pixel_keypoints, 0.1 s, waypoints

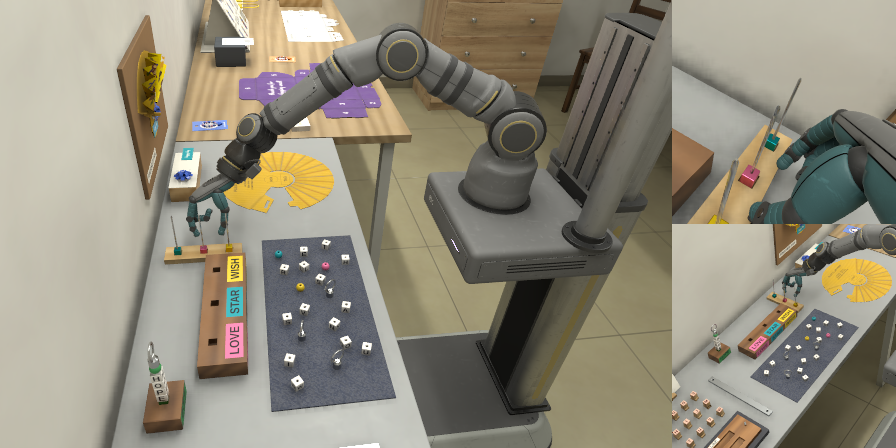R -254 13 992, 2 97 24, -99 6 -15, 22, tips 13 16 104, 12 63 105, 5 37 62. Camera 665, 5 -80 -60

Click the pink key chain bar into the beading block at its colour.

R364423497377512498360512498t500505500i500495500m499499500
